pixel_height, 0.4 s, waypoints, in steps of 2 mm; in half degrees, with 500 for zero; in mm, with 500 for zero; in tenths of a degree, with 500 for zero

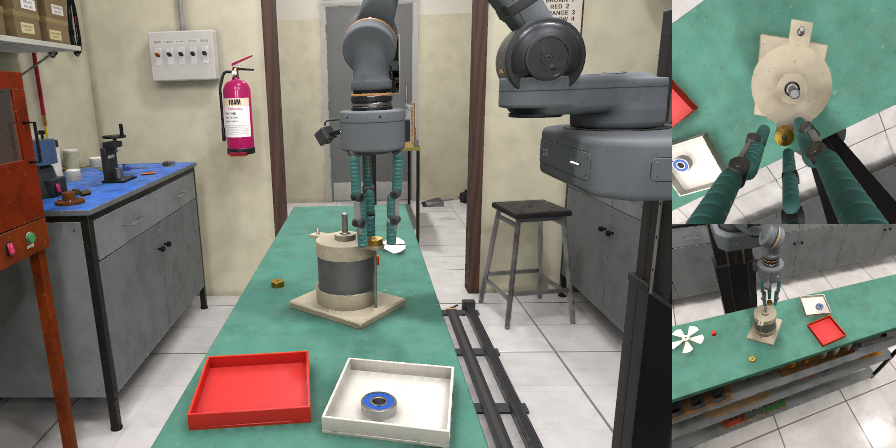R 55 232 851, 1 100 0, -19 0 98, 39. Base. Camera 1232, -1 24 97, 100 3 0

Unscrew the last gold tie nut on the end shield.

R374233500500500500478 B500500500
